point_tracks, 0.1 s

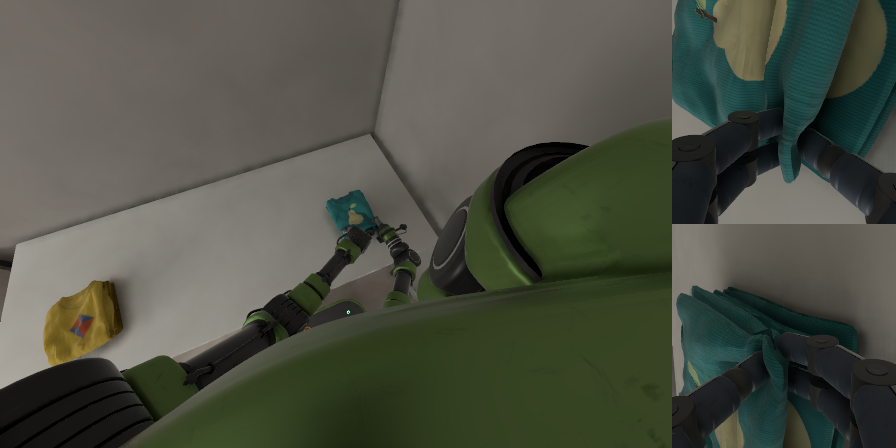R 178 0 1001, -25 -38 89, 43 78 46, 2, tips 0 -14 146, 12 4 147, -12 5 147. L 49 39 980, -24 -32 92, 42 82 39, 3, tips 0 14 145, 12 -6 147, -12 -6 147. Base. Camera 964, 0 -43 -90
0: (387.3, 234.3, 0.894)
1: (374.1, 221.0, 0.996)
2: (375.8, 224.8, 1.006)
3: (0.000, -0.014, 0.146)
4: (0.012, 0.004, 0.147)
5: (-0.012, 0.005, 0.147)
10: (355.0, 242.8, 0.870)
11: (347.3, 233.9, 0.984)
12: (345.2, 229.7, 0.975)
13: (0.000, 0.014, 0.145)
14: (0.012, -0.006, 0.147)
15: (-0.012, -0.006, 0.147)
base: (0.000, 0.000, 0.000)

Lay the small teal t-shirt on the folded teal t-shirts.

0: (386.9, 233.8, 0.894)
1: (373.8, 220.7, 0.996)
2: (375.4, 224.2, 1.005)
3: (0.000, 0.002, 0.138)
4: (0.012, -0.004, 0.141)
5: (-0.012, -0.004, 0.141)
10: (354.6, 242.6, 0.871)
11: (346.8, 233.7, 0.985)
12: (345.0, 230.0, 0.978)
13: (0.000, 0.000, 0.139)
14: (0.012, 0.003, 0.141)
15: (-0.012, 0.004, 0.141)
